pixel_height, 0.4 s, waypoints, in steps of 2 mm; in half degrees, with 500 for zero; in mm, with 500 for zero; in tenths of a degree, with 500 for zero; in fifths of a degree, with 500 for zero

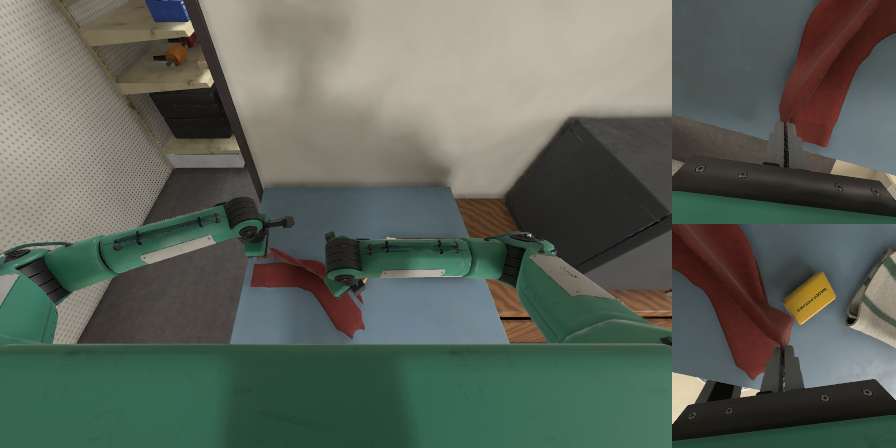R 47 647 252, 15 98 11, 81 -19 55, 3. L -208 647 372, 0 98 17, 2 17 -98, 3. Base. Head 0 54. Camera 1570, 0 81 58, 100 0 0

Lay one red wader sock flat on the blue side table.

R343309434509500488497 L260270434516500500502 B500500500
